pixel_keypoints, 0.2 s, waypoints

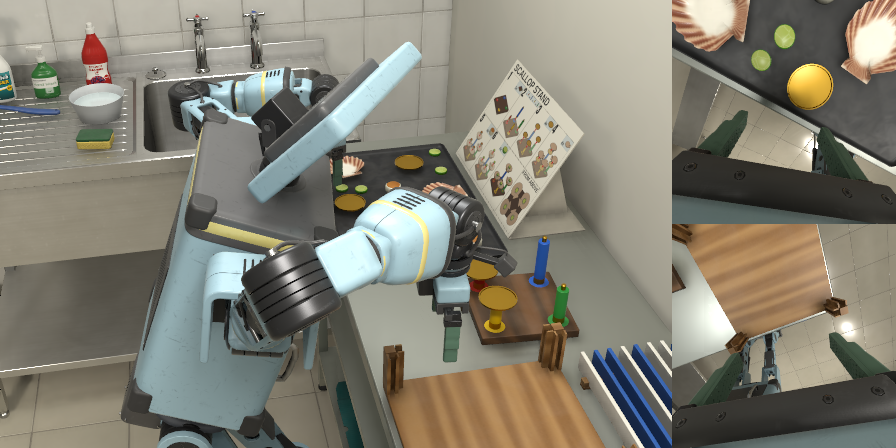R 168 162 1385, 1 83 55, 5 55 -83, 110. L -20 -127 2167, 2 84 55, 47 48 -75, 89. Base. Camera 2092, -1 -83 -55

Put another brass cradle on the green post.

R610561499599615499612696499 L489354500501435499481406500 B516501464
